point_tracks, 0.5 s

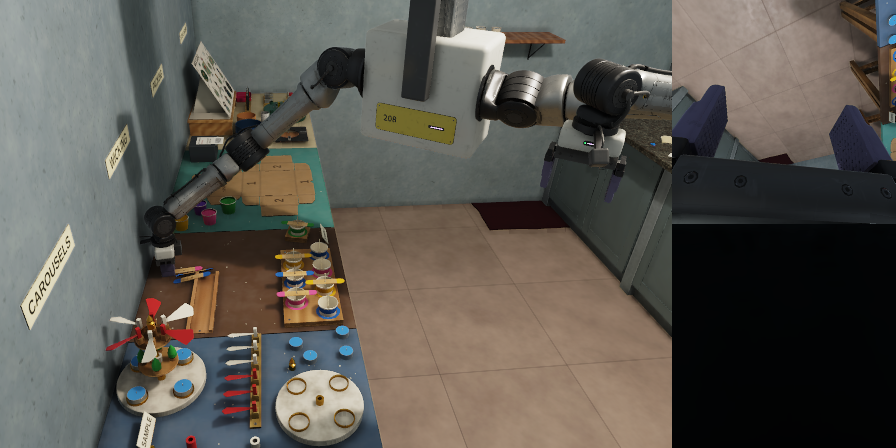R -513 140 1626, -3 85 52, -26 -51 82, 20. L 420 -68 925, -3 85 53, -88 -27 39, 94. Base. Camera 1000, 3 -85 -53
0: (161.7, 235.8, 1.563)
1: (167.3, 272.5, 1.610)
2: (167.3, 264.9, 1.643)
10: (596.2, 117.8, 0.862)
11: (542.6, 176.0, 0.948)
12: (611.9, 191.7, 0.903)
base: (0.000, 0.000, 0.000)

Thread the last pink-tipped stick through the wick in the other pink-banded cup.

0: (160.9, 227.3, 1.548)
1: (166.5, 264.2, 1.596)
2: (166.6, 257.5, 1.625)
